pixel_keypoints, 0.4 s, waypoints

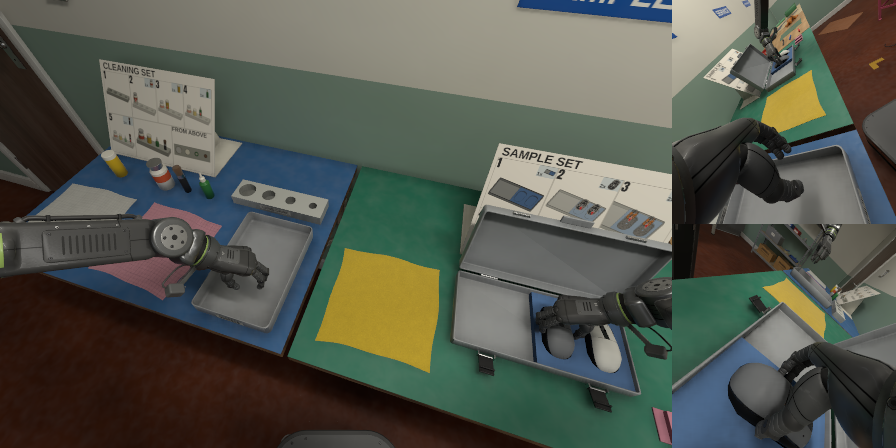R 491 237 695, 0 64 77, -95 -24 20, 53, tips 13 -2 105, 20 63 106, 5 63 104, -9 36 47, -18 35 43. L -188 128 660, 0 62 79, -99 13 -10, 35, tips 13 -15 105, 20 -63 105, 5 -64 106, -8 -34 56, -18 -33 50. Base. Head 0 52. Camera 728, 0 -61 -79

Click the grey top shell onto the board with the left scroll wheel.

R757620489741663493703647493t500497500i500502500m500503500r501499500l500500500 L397543499398591500425585500t500500500i500500501m500500500r500500500l500501500 B500500500 E499500
